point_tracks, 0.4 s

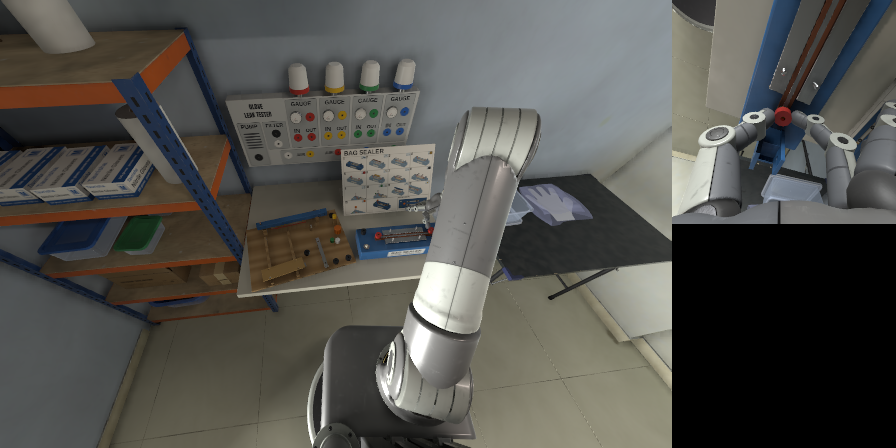R 389 18 927, 0 61 79, -44 -71 55, 20, tips 0 -24 176, 30 124 158, 0 19 178, -30 122 159. Base. Camera 1684, 0 -61 -79
0: (442.2, 207.7, 0.832)
1: (434.5, 231.0, 0.916)
2: (427.9, 223.9, 0.938)
3: (0.000, -0.024, 0.176)
4: (0.030, 0.124, 0.158)
5: (0.000, 0.019, 0.178)
6: (-0.030, 0.122, 0.159)
base: (0.000, 0.000, 0.000)

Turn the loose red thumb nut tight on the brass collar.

0: (442.1, 207.6, 0.833)
1: (430.6, 229.6, 0.921)
2: (431.7, 225.3, 0.934)
3: (0.000, -0.017, 0.173)
4: (0.030, 0.118, 0.164)
5: (0.000, 0.008, 0.174)
6: (-0.030, 0.116, 0.164)
